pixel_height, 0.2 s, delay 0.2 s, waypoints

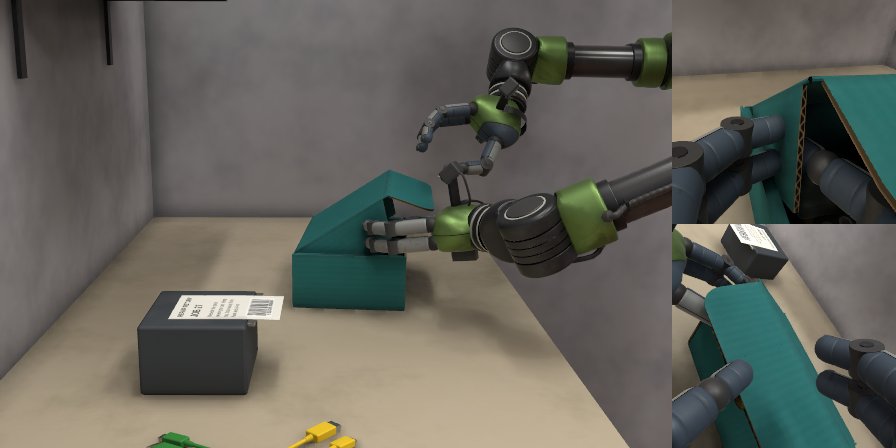R 150 170 1162, -76 36 -53, -61 -66 43, 37, tips 0 -27 146, 12 27 146, -12 26 146. L 54 258 1046, -91 16 39, 40 0 92, 0, tips 0 8 144, 12 -7 145, -12 -7 146. Base. Camera 363, 0 23 97, 100 0 0

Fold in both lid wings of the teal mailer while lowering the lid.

R409151198524467507499t500500500i500501500m500501500 L379231105500501500500t500498499i500502499m500501499 B501500500
